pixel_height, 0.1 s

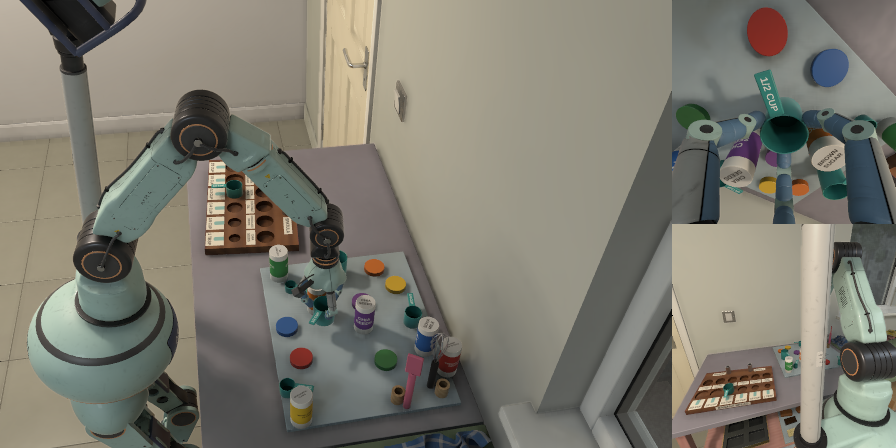R 19 1239 1077, 1 100 0, -32 0 95, 46, tips 0 -31 146, 27 15 146, -27 16 146. Base. Camera 1344, 3 67 74, 100 -4 0

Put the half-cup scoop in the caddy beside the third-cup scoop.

R321288157500509500485t500506498i491495497m510495497 B500500500
